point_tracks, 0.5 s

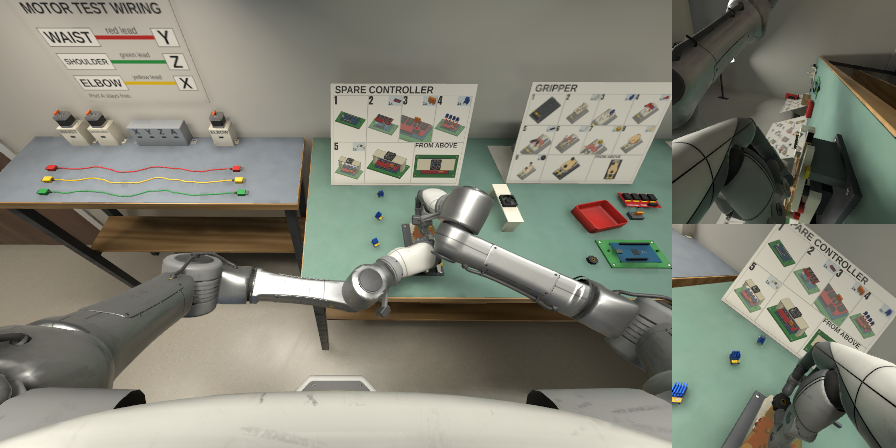R 228 -7 757, -1 55 84, -2 -84 55, 9, tips 17 33 122, 18 69 123, 7 48 68, -11 46 60. L 224 58 708, 32 -27 91, -88 28 39, 0, tips 23 -48 87, 18 -52 135, 7 -47 80, -11 -43 71. Base. Head 0 55. Camera 1532, 0 -57 -82
0: (431.7, 192.4, 0.657)
1: (419.3, 225.0, 0.749)
2: (417.3, 216.0, 0.765)
3: (0.017, 0.033, 0.122)
4: (0.018, 0.069, 0.123)
5: (0.007, 0.048, 0.068)
6: (-0.011, 0.046, 0.060)
10: (420.3, 264.7, 0.599)
11: (418.3, 246.7, 0.712)
12: (426.1, 244.8, 0.705)
13: (0.023, -0.048, 0.087)
14: (0.018, -0.052, 0.135)
15: (0.007, -0.047, 0.080)
16: (-0.011, -0.043, 0.071)
base: (0.000, 0.000, 0.000)
head: (0.001, 0.959)

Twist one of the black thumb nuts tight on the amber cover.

0: (428.6, 192.6, 0.658)
1: (415.8, 223.1, 0.754)
2: (419.6, 218.3, 0.762)
3: (0.017, 0.040, 0.120)
4: (0.019, 0.062, 0.121)
6: (-0.011, 0.045, 0.061)
10: (419.1, 265.1, 0.605)
11: (416.9, 247.5, 0.719)
12: (424.7, 245.6, 0.711)
13: (0.023, -0.047, 0.087)
14: (0.019, -0.043, 0.132)
head: (0.003, 0.959)
